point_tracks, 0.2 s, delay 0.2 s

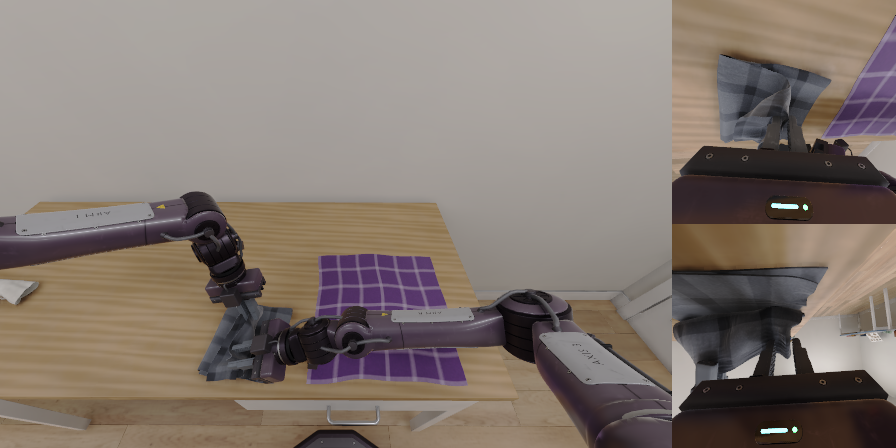R -217 291 553, -89 32 32, 0 71 -70, 23. L -203 216 604, 17 84 51, 98 -15 -8, 10. Base. Head 0 45. Camera 1479, 0 -70 -71
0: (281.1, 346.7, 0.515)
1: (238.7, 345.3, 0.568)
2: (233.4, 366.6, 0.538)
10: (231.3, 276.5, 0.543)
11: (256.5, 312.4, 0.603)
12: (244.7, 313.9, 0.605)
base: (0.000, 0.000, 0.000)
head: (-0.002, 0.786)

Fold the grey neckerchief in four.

0: (281.7, 348.2, 0.513)
1: (239.7, 344.3, 0.570)
2: (233.1, 371.2, 0.532)
10: (235.1, 276.3, 0.545)
11: (257.9, 312.5, 0.606)
12: (246.9, 313.6, 0.608)
head: (-0.001, 0.786)
